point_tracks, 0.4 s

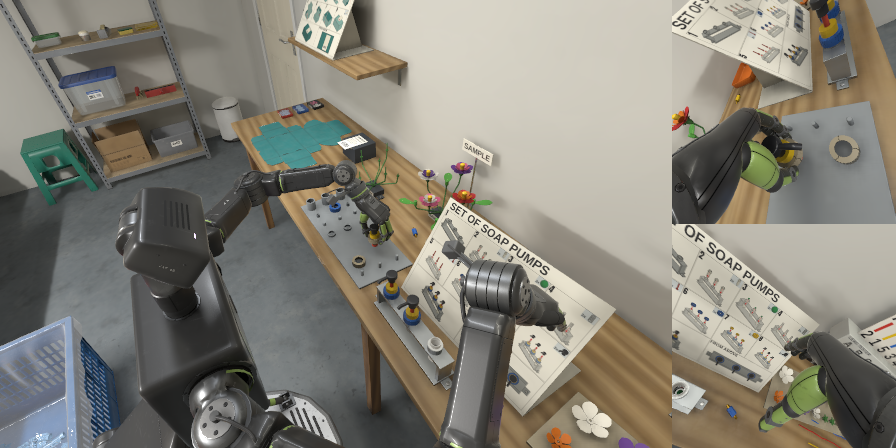R 310 184 639, 9 76 65, 89 -35 29, 96, tips 15 -12 123, 21 106 124, 4 106 125, -13 107 122, -28 104 102. L 122 39 1138, 9 76 64, -83 -31 47, 34, tips 15 -22 124, 24 -71 125, 6 -70 125, -10 -43 56, -22 -42 51. Base. Camera 849, -9 -76 -65
0: (530.0, 283.6, 0.561)
1: (486.7, 343.0, 0.622)
2: (536.4, 314.3, 0.655)
3: (0.015, -0.012, 0.123)
4: (0.021, 0.106, 0.124)
5: (0.004, 0.106, 0.125)
6: (-0.013, 0.107, 0.122)
7: (-0.028, 0.104, 0.102)
10: (373.3, 205.0, 1.061)
11: (366.5, 232.7, 1.151)
12: (381.7, 238.3, 1.125)
13: (0.015, -0.022, 0.124)
14: (0.024, -0.071, 0.125)
15: (0.006, -0.070, 0.125)
16: (-0.010, -0.043, 0.056)
17: (-0.022, -0.042, 0.051)
base: (0.000, 0.000, 0.000)

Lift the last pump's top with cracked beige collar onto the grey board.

0: (529.9, 283.5, 0.561)
1: (486.7, 342.9, 0.622)
2: (536.4, 314.2, 0.656)
10: (373.5, 215.6, 1.089)
11: (368.9, 242.7, 1.175)
12: (379.6, 246.7, 1.157)
13: (0.018, -0.045, 0.118)
14: (0.022, -0.058, 0.122)
15: (0.006, -0.060, 0.121)
17: (-0.021, -0.041, 0.051)
